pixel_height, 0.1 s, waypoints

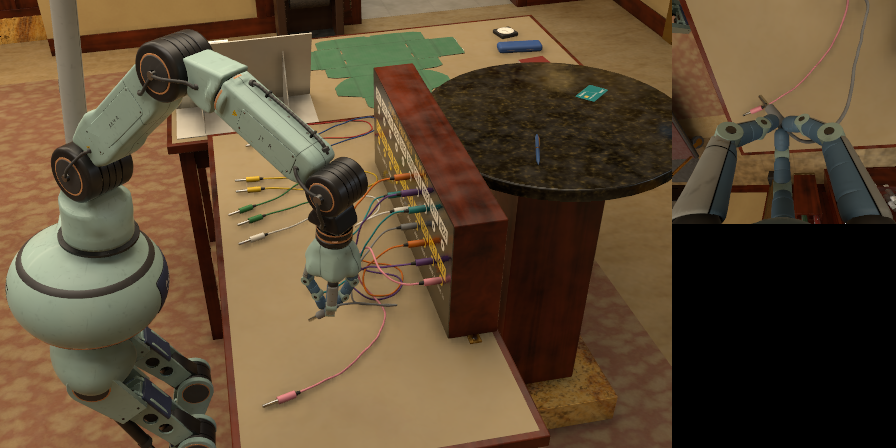R -47 908 1026, -8 100 5, 87 9 -48, 6, tips 0 -15 147, 8 2 145, -8 2 144. Base. Camera 1085, -2 58 81, 100 4 0

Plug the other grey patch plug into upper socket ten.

R330299184497524500495t500501499i487498493m513499493 B500500500
